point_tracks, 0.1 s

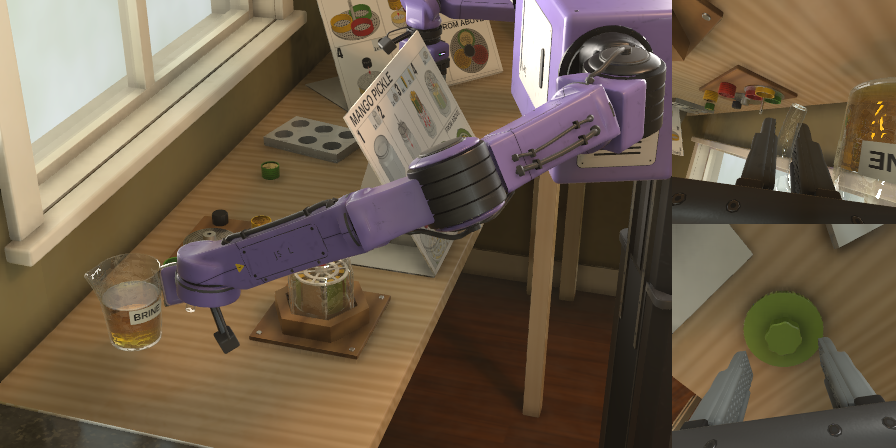R 175 -250 2217, 2 88 48, -67 -34 66, 64. L -207 88 1564, -24 13 96, -94 19 -27, 18. Base. Camera 944, -3 -88 -48
0: (423.2, 40.8, 2.159)
1: (437.6, 103.7, 2.189)
2: (407.4, 92.5, 2.244)
10: (199.1, 278.3, 1.449)
11: (175.2, 288.1, 1.559)
12: (201.5, 282.5, 1.569)
base: (0.000, 0.000, 0.000)

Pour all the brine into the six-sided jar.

0: (423.4, 40.6, 2.159)
1: (437.8, 103.6, 2.189)
2: (407.6, 92.3, 2.244)
10: (219.1, 273.7, 1.420)
11: (217.8, 279.9, 1.539)
12: (232.1, 278.3, 1.540)
